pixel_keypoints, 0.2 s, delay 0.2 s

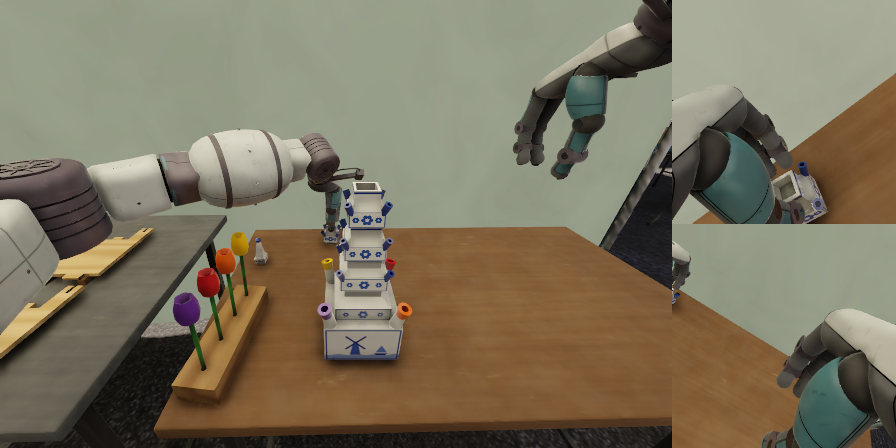R 324 -101 406, 0 88 48, 0 -48 88, 49, tips 21 23 153, 29 93 154, 6 93 154. L -11 -10 799, 0 88 47, -9 47 -88, 36, tips 21 -30 153, 30 -86 154, 6 -86 154. Head 10 28. Camera 1245, 0 -88 -47

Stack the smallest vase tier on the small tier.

R740268499725412493691393504t500500500i500500500m500500500 L495441504495500518496493490t502477495i500514497m500509498 E500500
